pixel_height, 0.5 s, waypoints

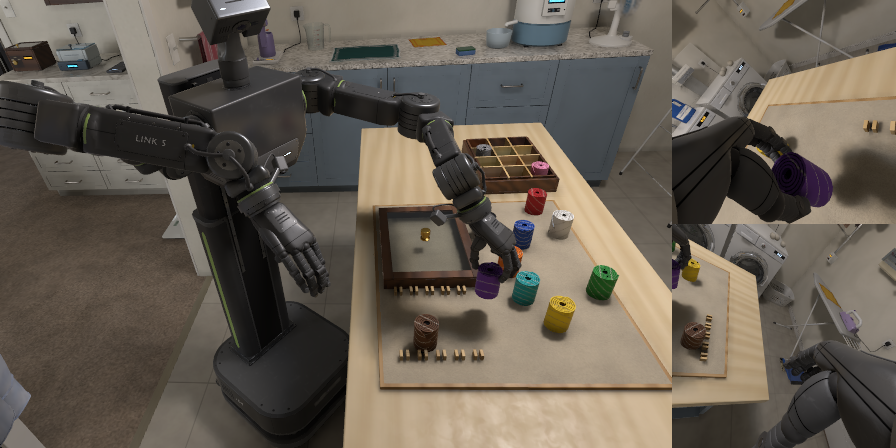R -86 454 509, 0 100 0, 75 0 -66, 81, tips 13 -10 103, 18 89 104, 3 90 105, -11 90 102, -24 88 86. L 266 598 642, 0 100 0, -78 0 63, 44, tips 13 -10 105, 21 -67 105, 5 -67 105, -8 -34 49, -17 -33 44. Base. Camera 723, -4 59 81, 100 7 0

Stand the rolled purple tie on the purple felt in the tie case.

R300268270500500500500 L494218152500500500485t501487499i499506499m500506499r500499499l500498499 B500500500
